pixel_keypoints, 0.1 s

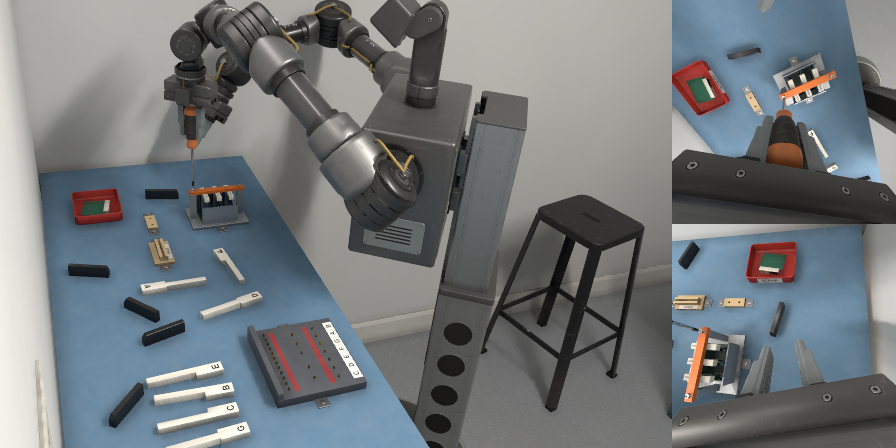R -372 -223 1801, -53 84 8, -60 -44 66, 30. L -333 -216 1608, -8 86 50, 96 20 -19, 29. Base. Camera 892, 9 -86 -50

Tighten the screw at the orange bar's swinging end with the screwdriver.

R381311500 L355285500360359504351360495 B500500500
